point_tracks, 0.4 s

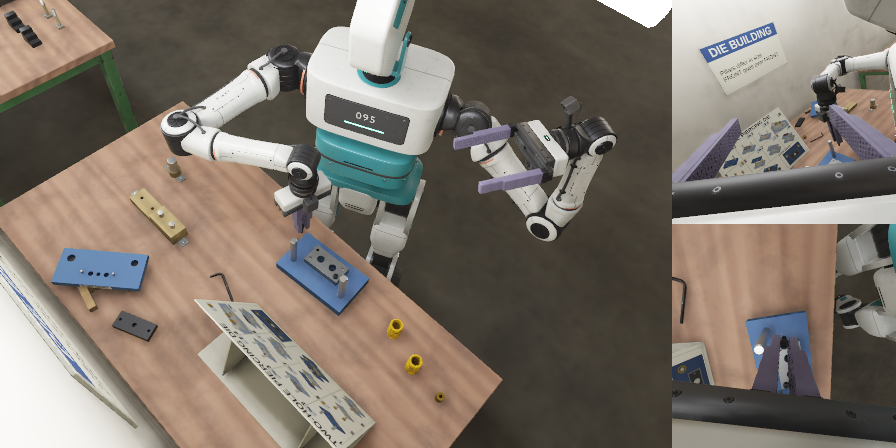R -88 3 1345, -7 53 85, 83 -44 34, 12. L 270 -120 1041, -98 22 -4, -19 -70 69, 128. Base. Camera 1283, 7 -54 -84
0: (301.8, 197.5, 1.243)
1: (295.6, 226.8, 1.339)
2: (306.2, 221.4, 1.350)
10: (528.9, 150.0, 1.046)
11: (458.0, 140.8, 1.092)
12: (485.2, 187.1, 0.990)
base: (0.000, 0.000, 0.000)

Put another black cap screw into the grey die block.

0: (319.3, 207.4, 1.253)
1: (314.6, 235.6, 1.350)
2: (319.9, 230.9, 1.359)
10: (529.0, 150.1, 1.046)
11: (458.1, 140.8, 1.092)
12: (485.3, 187.1, 0.990)
